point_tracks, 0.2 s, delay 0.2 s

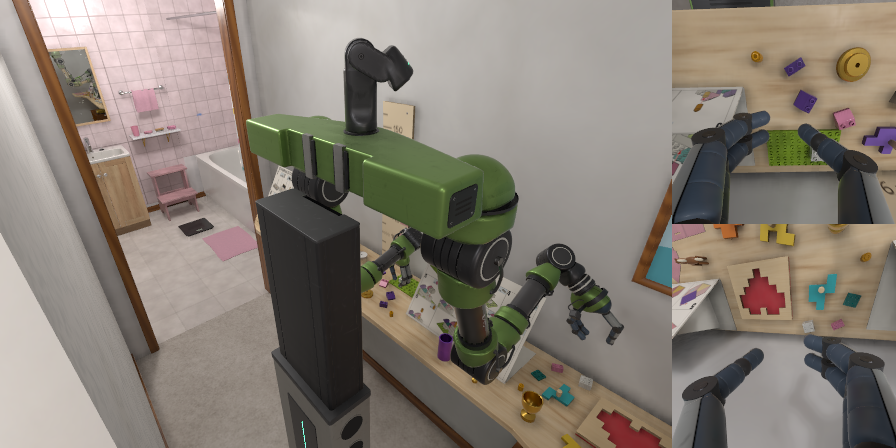R 700 301 1016, 33 90 29, -56 -5 83, 44, tips 0 -31 145, 12 30 147, -12 30 147. L 250 223 1505, 5 88 47, -51 -38 77, 31, tips 0 24 145, 12 -24 147, -12 -23 147. Base. Camera 1893, -5 -88 -47
0: (588.9, 297.1, 0.981)
1: (609.0, 338.3, 0.989)
2: (582.1, 331.2, 1.042)
3: (0.000, -0.031, 0.145)
4: (0.012, 0.030, 0.147)
5: (-0.012, 0.030, 0.147)
10: (398.6, 253.5, 1.449)
11: (393.8, 275.8, 1.525)
12: (401.9, 282.0, 1.486)
13: (0.000, 0.024, 0.145)
14: (0.012, -0.024, 0.147)
15: (-0.012, -0.023, 0.147)
base: (0.000, 0.000, 0.000)

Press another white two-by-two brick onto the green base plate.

0: (598.7, 315.7, 1.026)
1: (607.5, 352.4, 1.058)
2: (581.0, 343.4, 1.101)
3: (0.000, -0.032, 0.145)
10: (398.6, 253.5, 1.449)
11: (393.7, 275.8, 1.525)
12: (401.9, 282.1, 1.486)
13: (0.000, 0.024, 0.146)
15: (-0.012, -0.024, 0.147)
